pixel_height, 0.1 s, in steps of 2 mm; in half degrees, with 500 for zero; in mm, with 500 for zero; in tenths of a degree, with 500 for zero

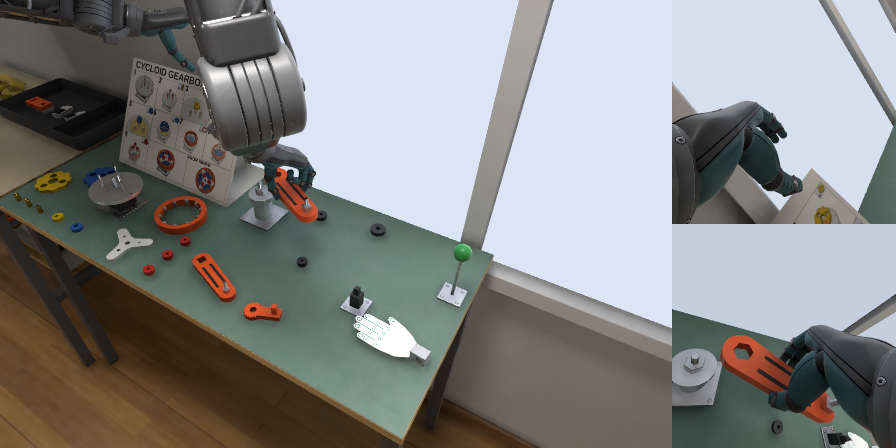R -104 604 805, 0 100 -1, 84 0 54, 44, tips 16 19 124, 24 78 125, 6 77 125, -10 43 56. L -296 383 1017, 51 84 21, -77 55 -31, 65, tips 15 -7 125, 21 -86 126, 4 -87 125, -12 -88 122. Base. Camera 1555, 0 66 75, 100 0 0

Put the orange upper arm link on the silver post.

R285183474500471501485t503531491i498483497m500486496r500500500 L203053586500500500501t500499500i500500499m500500500r500500500 B500500500
